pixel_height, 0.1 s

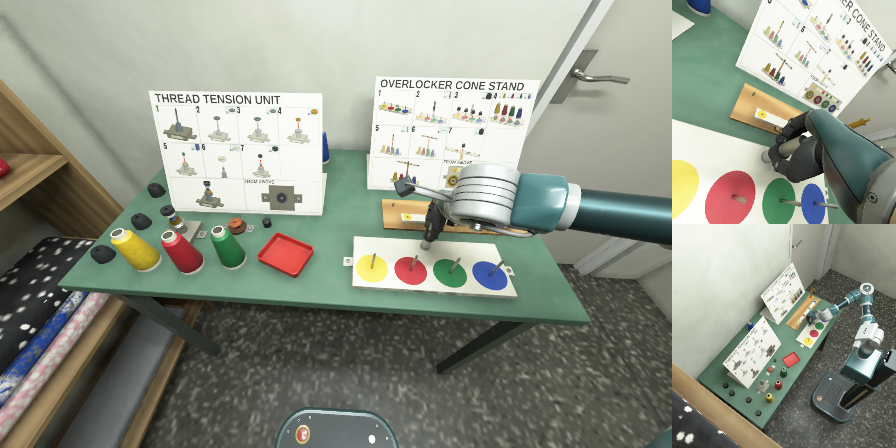R 211 413 340, -1 100 0, 32 0 95, 20, tips 15 31 124, 24 64 125, 6 66 125, -10 40 62, -22 40 56. Base. Head 3 49. Camera 494, 0 75 66, 100 0 0

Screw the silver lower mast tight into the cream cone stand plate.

R432229081500552499485t502520493i498489497m500490497r500500497l501501499 B500500500
